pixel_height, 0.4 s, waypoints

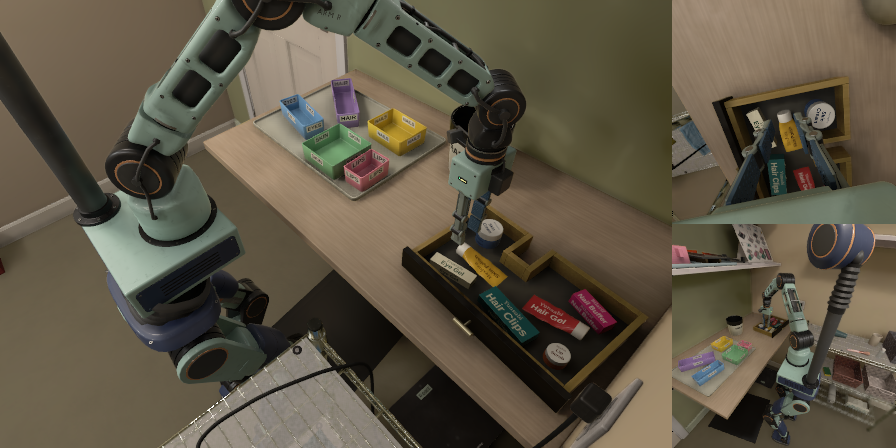R 217 624 553, 1 100 0, 78 0 62, 37. Base. Camera 712, -5 73 68, 100 7 0

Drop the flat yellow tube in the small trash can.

R461244034501499501500 B500500500
